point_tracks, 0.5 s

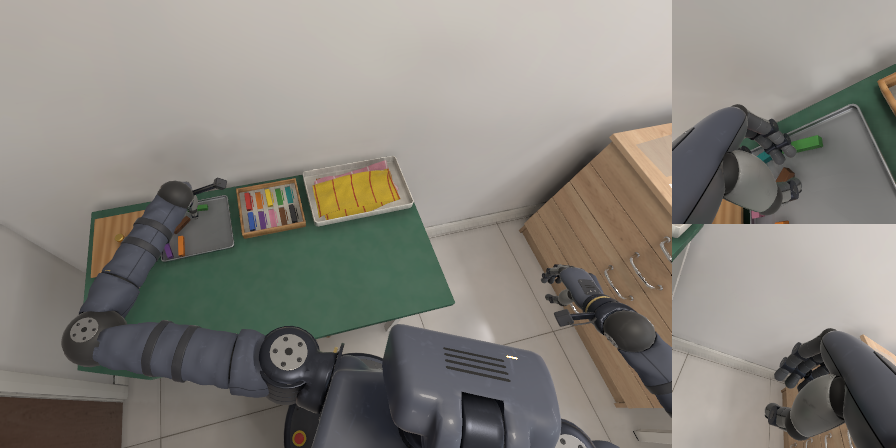R 524 158 859, -2 32 95, 6 -95 32, 25, tips 15 27 125, 21 67 125, 4 67 125, -12 67 121, -28 69 109. L -402 -39 985, -7 54 84, 47 76 -45, 21, tips 14 -29 124, 24 -65 126, 6 -65 125, -10 -40 66, -21 -39 60. Base. Camera 924, 3 -47 -88
0: (581.8, 279.4, 0.745)
1: (549.2, 296.6, 0.852)
2: (546.8, 278.2, 0.866)
3: (0.015, 0.027, 0.125)
4: (0.021, 0.067, 0.125)
5: (0.004, 0.067, 0.125)
6: (-0.012, 0.067, 0.121)
7: (-0.028, 0.069, 0.109)
10: (179.4, 182.0, 0.885)
11: (194.6, 214.6, 0.976)
12: (190.5, 203.7, 0.995)
13: (0.014, -0.029, 0.124)
14: (0.024, -0.065, 0.126)
15: (0.006, -0.065, 0.125)
16: (-0.010, -0.040, 0.066)
17: (-0.021, -0.039, 0.060)
base: (0.000, 0.000, 0.000)

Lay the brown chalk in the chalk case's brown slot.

0: (581.8, 279.4, 0.745)
1: (549.2, 296.6, 0.852)
2: (546.7, 278.2, 0.866)
3: (0.015, 0.026, 0.124)
10: (165.6, 189.3, 0.880)
11: (186.4, 218.4, 0.978)
12: (177.6, 209.6, 0.991)
13: (0.015, -0.029, 0.124)
14: (0.023, -0.065, 0.126)
16: (-0.010, -0.040, 0.065)
